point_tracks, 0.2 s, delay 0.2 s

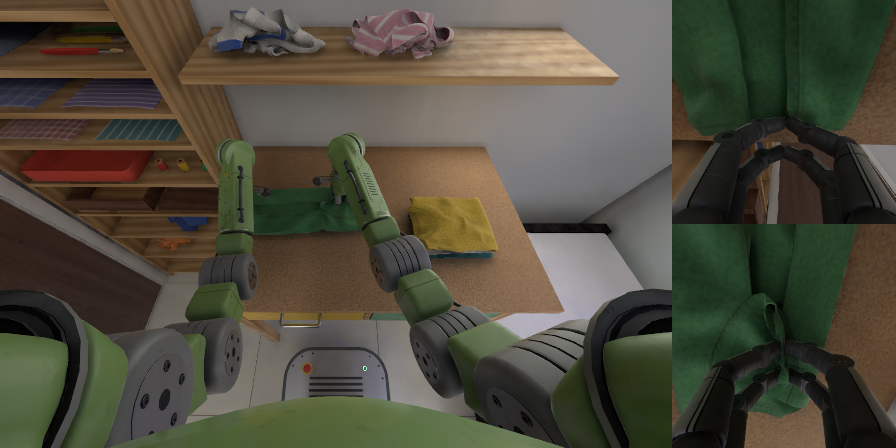R 14 -97 847, -5 35 94, -21 -92 33, 0, tips 19 -8 144, 18 7 144, -18 8 144, -18 -8 144. L -317 -42 821, -25 52 82, 0 84 -54, 0, tips 18 9 144, 18 -6 143, -18 -5 143, -18 5 143. Base. Head 0 57. Camera 1502, 0 -54 -84
0: (341.6, 177.2, 0.734)
1: (339.7, 197.8, 0.843)
2: (338.4, 192.7, 0.850)
3: (0.019, -0.008, 0.144)
4: (0.018, 0.007, 0.144)
5: (-0.018, 0.008, 0.144)
6: (-0.018, -0.008, 0.144)
10: (238.4, 188.0, 0.723)
11: (240.5, 213.1, 0.816)
12: (241.7, 208.3, 0.827)
13: (0.018, 0.009, 0.144)
14: (0.018, -0.006, 0.143)
15: (-0.018, -0.005, 0.143)
16: (-0.018, 0.005, 0.143)
base: (0.000, 0.000, 0.000)
head: (-0.001, 1.000)

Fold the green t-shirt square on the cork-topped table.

0: (341.5, 175.4, 0.734)
1: (340.0, 198.0, 0.842)
2: (337.4, 187.1, 0.854)
3: (0.019, -0.021, 0.147)
4: (0.018, 0.021, 0.147)
5: (-0.018, 0.022, 0.147)
6: (-0.018, -0.022, 0.146)
10: (239.2, 185.4, 0.728)
11: (240.5, 213.4, 0.815)
12: (243.1, 203.1, 0.838)
13: (0.018, 0.021, 0.147)
14: (0.018, -0.022, 0.147)
15: (-0.018, -0.020, 0.147)
16: (-0.018, 0.020, 0.146)
